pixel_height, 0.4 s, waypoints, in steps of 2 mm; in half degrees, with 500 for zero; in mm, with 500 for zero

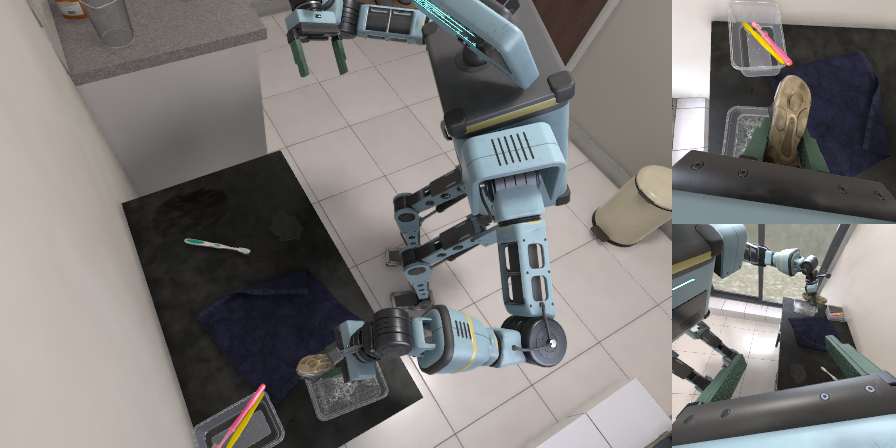R 20 628 785, 31 58 -76, -73 -36 -57, 110. L 48 929 210, -54 84 -10, -19 -1 98, 36. Camera 1796, 6 85 52, 100 -7 0

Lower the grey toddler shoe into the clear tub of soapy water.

R323068584 L340376424500486497491
